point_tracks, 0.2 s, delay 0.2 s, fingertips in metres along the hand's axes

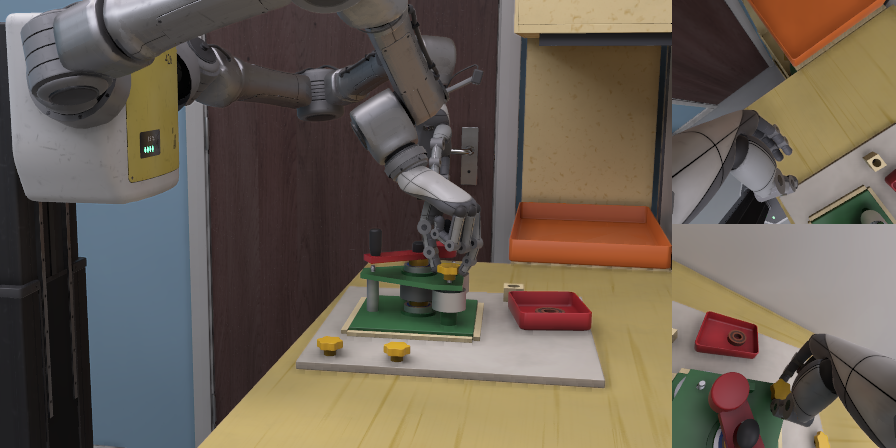R 168 59 1355, 2 99 17, 83 8 -55, 15, tips 15 28 134, 17 70 135, 7 48 68, -11 46 60. L 182 -79 1692, -13 82 -56, -13 -57 -81, 30, tips 15 -27 135, 26 -74 136, 7 -74 135, -11 -43 71. Base. Camera 411, 0 -98 -18
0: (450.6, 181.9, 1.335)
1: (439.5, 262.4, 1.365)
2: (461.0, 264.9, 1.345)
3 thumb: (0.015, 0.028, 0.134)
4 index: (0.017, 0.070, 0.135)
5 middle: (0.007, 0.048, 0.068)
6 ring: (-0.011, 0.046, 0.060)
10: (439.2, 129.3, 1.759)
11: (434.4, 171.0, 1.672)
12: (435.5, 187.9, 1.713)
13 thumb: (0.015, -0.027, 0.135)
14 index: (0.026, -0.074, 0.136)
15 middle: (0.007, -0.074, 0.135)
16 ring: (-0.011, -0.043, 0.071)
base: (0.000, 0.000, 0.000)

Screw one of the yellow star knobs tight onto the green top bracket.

0: (450.3, 181.6, 1.336)
1: (444.5, 262.7, 1.361)
2: (456.3, 264.3, 1.348)
3 thumb: (0.017, 0.045, 0.130)
4 index: (0.019, 0.053, 0.130)
10: (439.1, 129.1, 1.759)
11: (434.3, 170.8, 1.671)
12: (435.4, 187.7, 1.712)
13 thumb: (0.015, -0.028, 0.135)
16 ring: (-0.011, -0.044, 0.070)
